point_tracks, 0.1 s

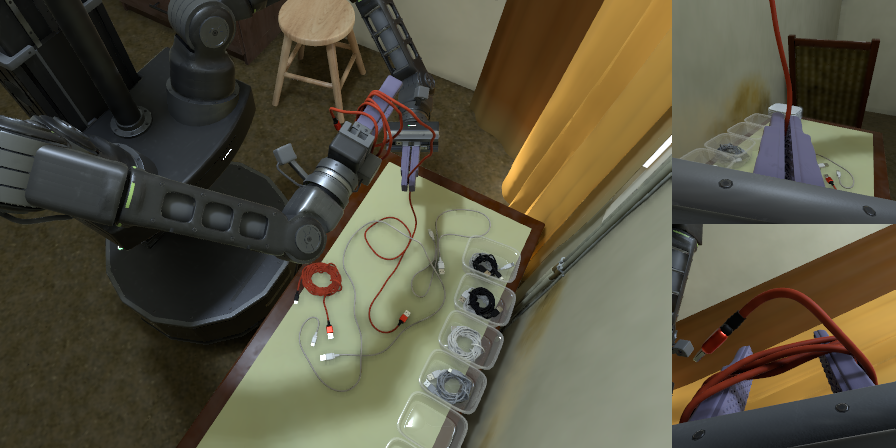R 79 -192 719, 51 -81 29, 8 -29 -95, 59. L 147 -82 948, -14 88 -46, -97 -4 23, 3. Camera 1045, 0 -48 -87
0: (347.0, 158.1, 0.685)
1: (382.0, 111.6, 0.757)
2: (391.3, 83.5, 0.682)
10: (411.5, 135.8, 1.003)
11: (401.7, 182.6, 0.951)
12: (413.3, 182.9, 0.946)

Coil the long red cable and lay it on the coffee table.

0: (340.8, 154.1, 0.688)
1: (385.0, 112.3, 0.756)
2: (393.3, 84.3, 0.680)
10: (395.3, 121.0, 0.964)
11: (393.7, 171.3, 0.914)
12: (403.6, 169.0, 0.907)
